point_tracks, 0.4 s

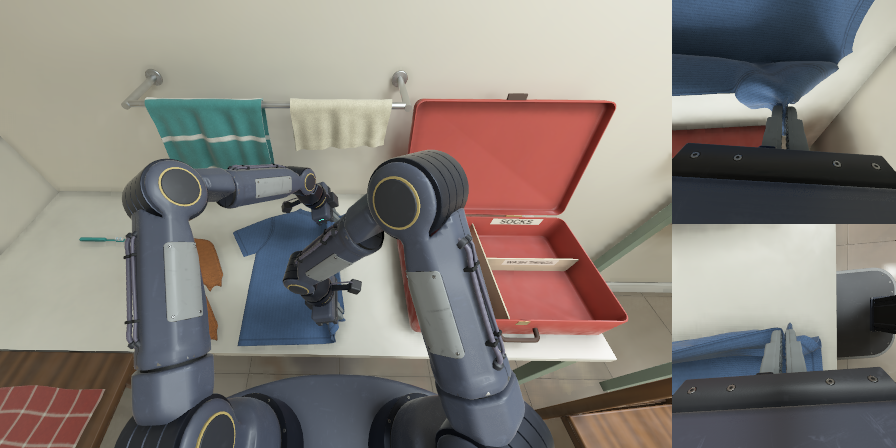R 6 231 725, 33 60 73, 0 77 -64, 4. L -1 -22 869, 41 38 83, -10 -89 45, 4. Base. Head 0 50. Camera 776, 0 -64 -77
0: (320.5, 292.8, 0.638)
1: (337.3, 307.7, 0.733)
2: (337.4, 316.8, 0.718)
10: (316.6, 198.7, 0.769)
11: (334.3, 212.6, 0.875)
12: (335.0, 219.5, 0.864)
base: (0.000, 0.000, 0.000)
head: (0.000, 0.874)

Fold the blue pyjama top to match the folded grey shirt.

0: (308.8, 295.4, 0.642)
1: (330.2, 308.7, 0.736)
2: (330.1, 318.7, 0.719)
10: (301.9, 200.0, 0.779)
11: (321.8, 215.0, 0.881)
12: (322.3, 220.5, 0.871)
head: (-0.003, 0.872)
